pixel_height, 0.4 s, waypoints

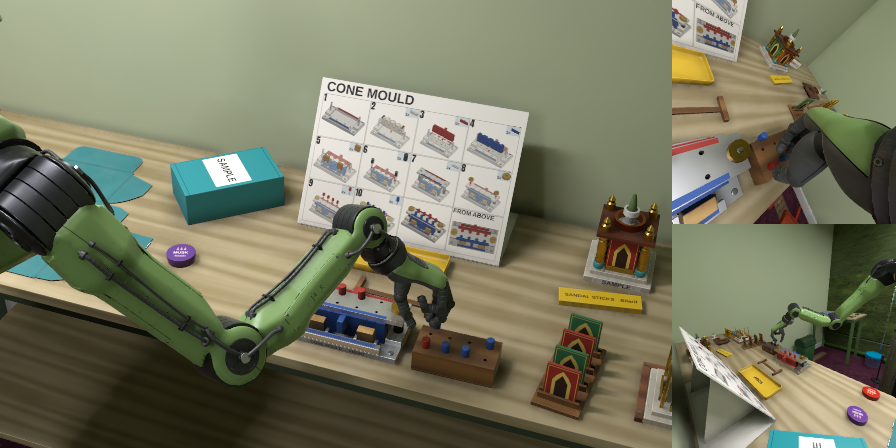R 150 1086 1273, 5 98 -17, 97 -1 24, 20, tips 15 30 124, 24 64 125, 6 64 125, -10 40 66. Base. Camera 1180, 0 57 82, 100 -1 0

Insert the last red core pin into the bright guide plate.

R424323090500503500501t499501500i500500500m501500500r500500500 B500500500
